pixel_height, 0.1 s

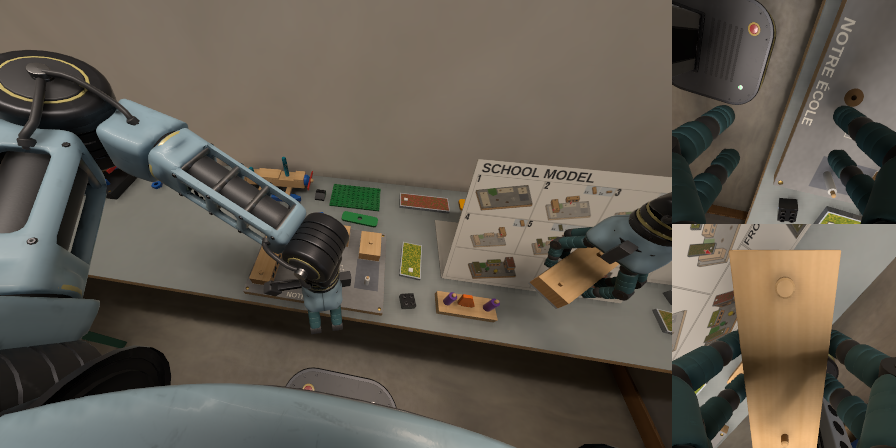R 430 399 188, 1 100 0, 49 0 -87, 47, tips 19 -31 130, 19 32 131, -19 32 131, -19 -31 131. L -25 484 158, 0 100 0, -14 0 99, 69, tips 19 42 131, 19 -43 131, -19 -43 131, -19 43 131. Base. Camera 586, 0 80 59, 100 0 0

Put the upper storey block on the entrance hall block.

R524259187500474501485t500524493i500461485m500462485r500538485 L323303102500500500501t500500500i500500500m500500500r500501500 B500500500
